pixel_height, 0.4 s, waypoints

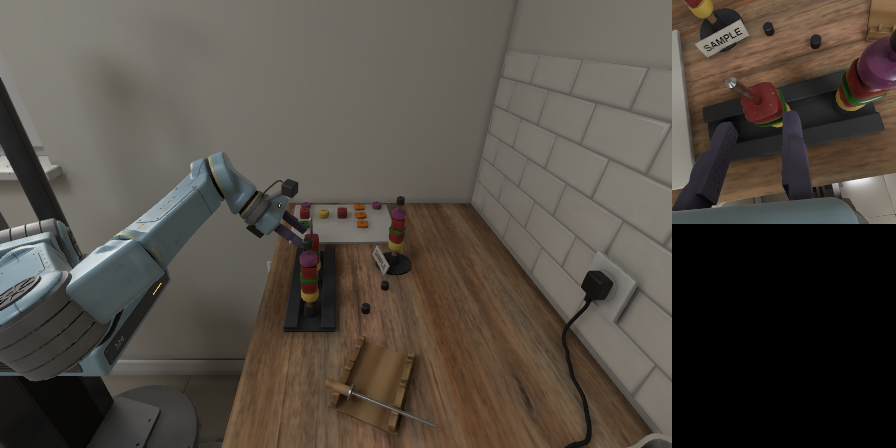R -76 366 569, 74 67 -4, -6 0 -100, 40. Camera 503, 0 50 87, 100 -1 0

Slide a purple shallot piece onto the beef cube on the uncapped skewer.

R298218164500494501500
